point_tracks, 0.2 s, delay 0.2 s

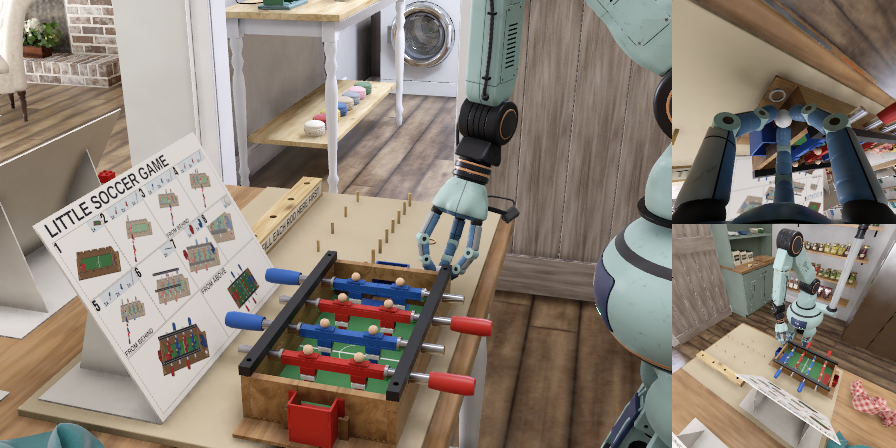R 173 72 1328, -28 95 10, -26 2 -96, 18, tips 0 -17 147, 14 8 147, -15 8 146. Base. Camera 661, -2 -92 -39
0: (462.8, 196.9, 1.316)
1: (442.5, 266.6, 1.346)
2: (439.3, 268.2, 1.309)
3: (0.000, -0.017, 0.147)
4: (0.014, 0.008, 0.147)
5: (-0.015, 0.008, 0.146)
base: (0.000, 0.000, 0.000)

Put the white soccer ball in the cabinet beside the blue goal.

0: (458.1, 211.5, 1.323)
1: (437.4, 280.8, 1.346)
2: (435.5, 282.1, 1.324)
3: (0.000, -0.012, 0.144)
4: (0.008, 0.002, 0.144)
5: (-0.010, 0.005, 0.144)
